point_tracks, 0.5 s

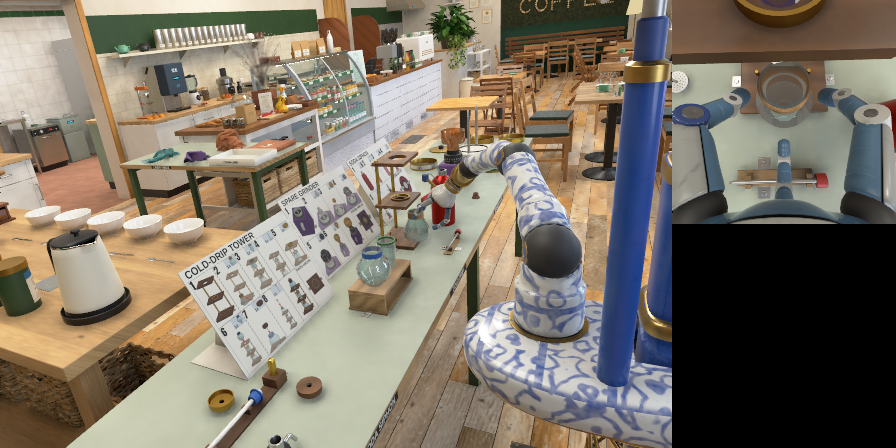R 317 -26 1718, -49 64 59, 78 2 63, 84, tips 0 -50 146, 44 25 146, -43 25 146. Base. Camera 1535, -12 -92 -36
0: (444.8, 192.9, 1.647)
1: (413.9, 215.3, 1.685)
2: (433.3, 216.1, 1.751)
3: (0.000, -0.050, 0.146)
4: (0.044, 0.025, 0.146)
5: (-0.043, 0.025, 0.146)
base: (0.000, 0.000, 0.000)

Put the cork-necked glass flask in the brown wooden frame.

0: (456.5, 205.8, 1.650)
1: (419.7, 217.5, 1.679)
2: (434.5, 220.7, 1.758)
4: (0.043, 0.025, 0.146)
